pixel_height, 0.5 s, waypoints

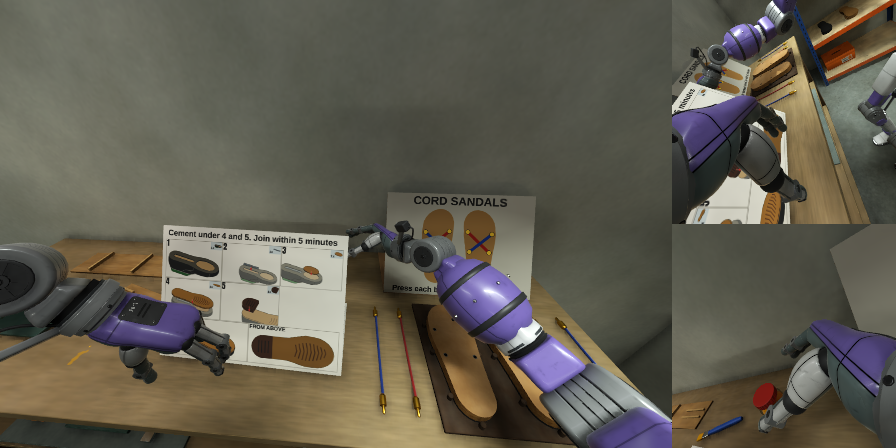R 37 364 494, -89 44 15, 17 0 98, 91, tips 15 -8 124, 23 96 127, 6 101 125, -10 40 66. L -226 361 173, -1 100 0, -98 -1 -19, 80, tips 15 1 125, 23 -94 126, 6 -94 125, -10 -40 66. Base. Camera 533, 0 52 85, 100 0 0

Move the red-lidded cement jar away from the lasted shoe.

R389257196500502500501t500500500i500505498m500500500r500500499 L184368173500500500501i500500500m500500500r500500500 B500500500
